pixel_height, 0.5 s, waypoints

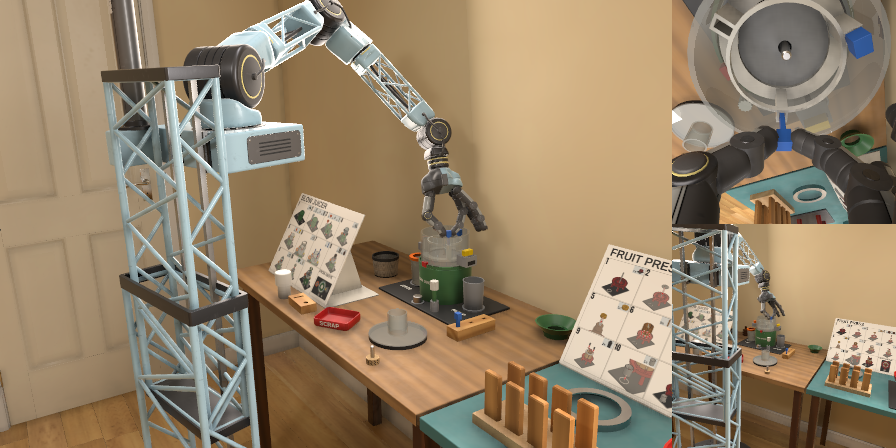R 299 476 1695, 9 94 -32, 100 -7 6, 7, tips 0 -16 175, 30 96 176, 0 14 178, -30 94 176. Camera 707, -1 25 97, 100 5 0

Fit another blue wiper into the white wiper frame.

R447229226500500499493t500517492i500500500m500472486r500501500
